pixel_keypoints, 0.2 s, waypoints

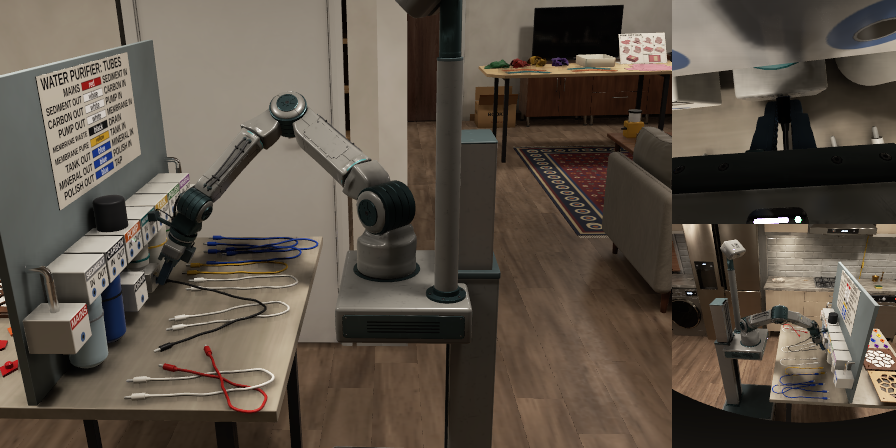R -447 139 1762, -44 83 35, 10 -34 94, 12. Base. Camera 768, -4 -94 -33

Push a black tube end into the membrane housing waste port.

R344521500325584496331573503
